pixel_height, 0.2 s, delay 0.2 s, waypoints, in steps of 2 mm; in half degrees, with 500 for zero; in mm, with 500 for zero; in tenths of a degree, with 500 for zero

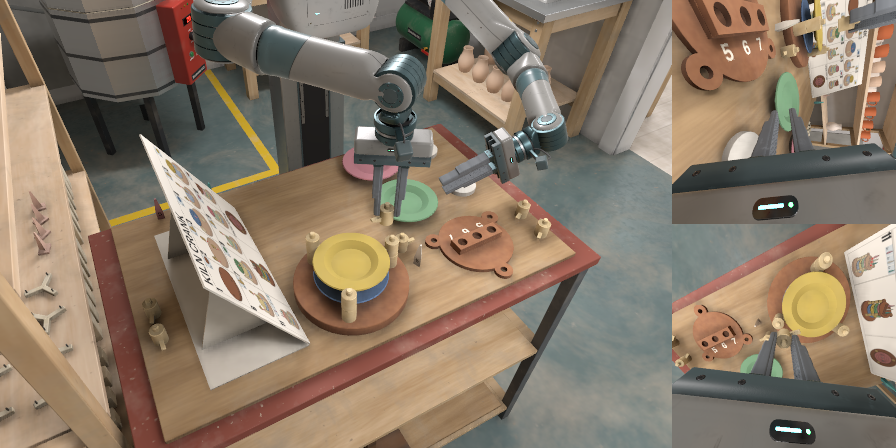R 93 636 686, 0 100 1, -100 0 9, 26. L 258 755 895, -88 41 -22, -40 -91 -10, 21. Base. Camera 1640, 0 70 71, 100 1 0

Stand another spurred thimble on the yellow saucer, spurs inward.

R394210497500500499474 L446183443500498500500 B500500500
